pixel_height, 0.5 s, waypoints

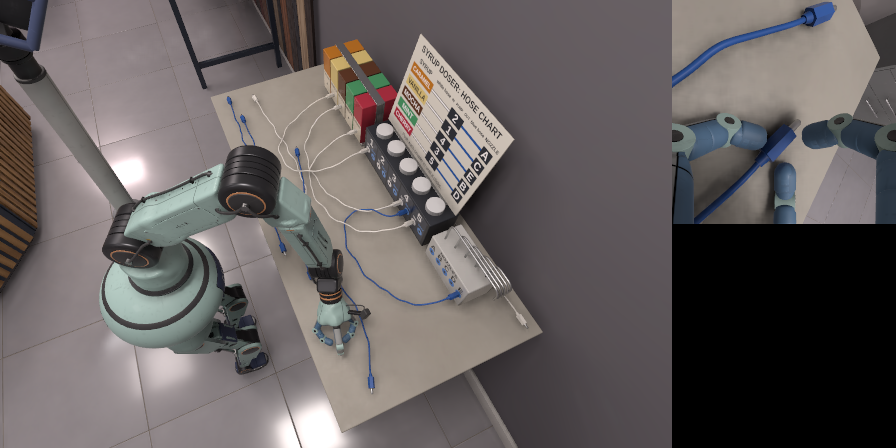R 2 1075 227, 13 75 -65, -79 -32 -52, 31, tips 0 -23 132, 21 12 133, -20 13 132. Base. Camera 1086, 0 87 49, 100 1 0

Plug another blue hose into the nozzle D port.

R338345007500500501483t500508499i490495497m509494498 B500500500
